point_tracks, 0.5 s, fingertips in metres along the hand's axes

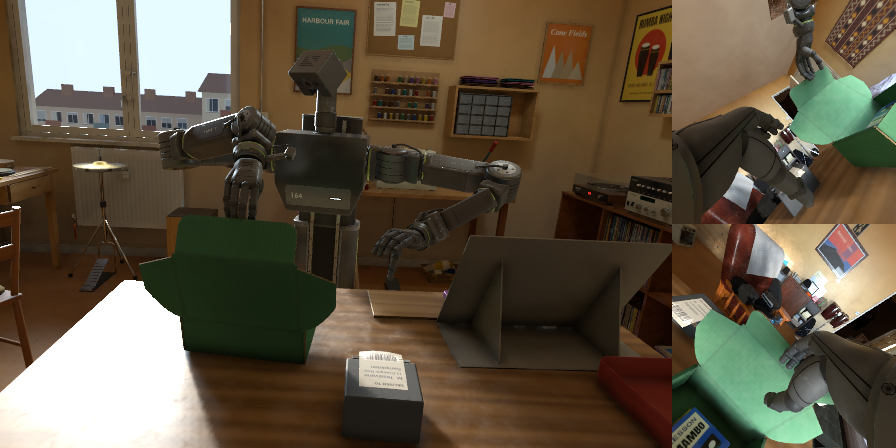R -160 -7 850, -7 99 11, 6 12 -99, 44, tips 13 12 104, 18 68 105, 3 68 106, -11 69 102, -23 71 92. L 104 86 983, -49 77 -41, 36 61 71, 81, tips 13 11 103, 17 -89 104, 3 -90 105, -11 -90 102, -24 -88 86. Base. Camera 494, 6 -97 -25
0: (252.4, 154.3, 0.837)
1: (251.2, 217.4, 0.882)
2: (247.0, 221.2, 0.819)
3 thumb: (0.013, 0.012, 0.104)
4 index: (0.018, 0.068, 0.105)
5 middle: (0.003, 0.068, 0.106)
6 ring: (-0.011, 0.069, 0.102)
7 little: (-0.023, 0.071, 0.092)
10: (406.7, 220.0, 1.032)
11: (389.7, 275.1, 1.018)
12: (376.3, 249.6, 0.947)
13 thumb: (0.013, 0.011, 0.103)
14 index: (0.017, -0.089, 0.104)
15 middle: (0.003, -0.090, 0.105)
16 ring: (-0.011, -0.090, 0.102)
17 little: (-0.024, -0.088, 0.086)
base: (0.000, 0.000, 0.000)

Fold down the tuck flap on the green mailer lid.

0: (250.8, 157.5, 0.831)
1: (249.7, 220.8, 0.878)
2: (244.9, 225.1, 0.811)
3 thumb: (0.013, 0.010, 0.104)
4 index: (0.018, 0.069, 0.105)
5 middle: (0.004, 0.070, 0.105)
7 little: (-0.023, 0.071, 0.091)
10: (406.6, 219.8, 1.032)
11: (389.7, 274.9, 1.018)
12: (376.2, 249.3, 0.947)
13 thumb: (0.013, 0.010, 0.103)
17 little: (-0.024, -0.087, 0.086)
